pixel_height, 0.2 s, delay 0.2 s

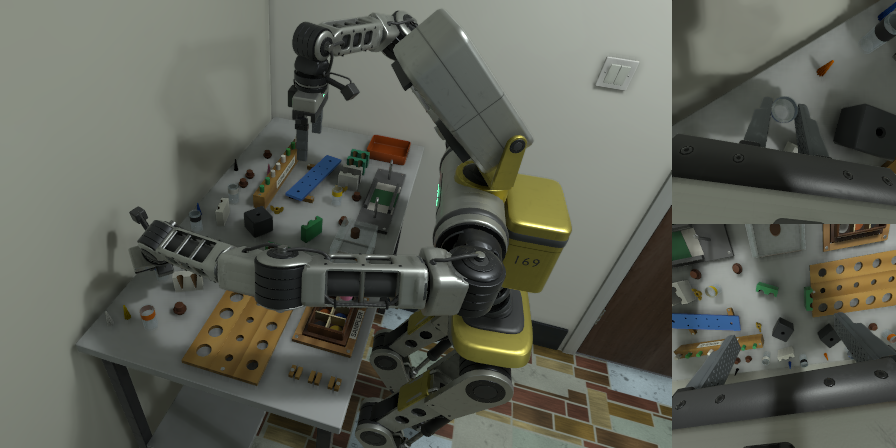R -23 520 897, 0 100 0, -22 0 -98, 110. L -347 780 768, -28 81 52, 88 0 48, 28. Base. Camera 833, 4 64 77, 100 -6 0

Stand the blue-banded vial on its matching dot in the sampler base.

L158254080500505500496 B500500500
